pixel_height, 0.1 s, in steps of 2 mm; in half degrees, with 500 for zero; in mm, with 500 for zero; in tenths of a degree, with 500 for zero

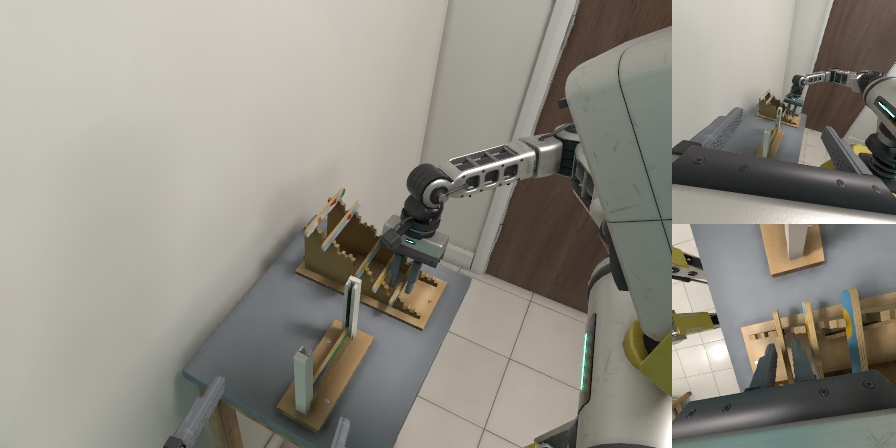R 150 780 641, -13 96 -23, -87 0 49, 21. L -39 461 224, 26 23 94, 96 8 -28, 110. Base. Camera 1685, 2 70 71, 100 -3 0

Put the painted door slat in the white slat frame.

R401282453501500499479 L275413612
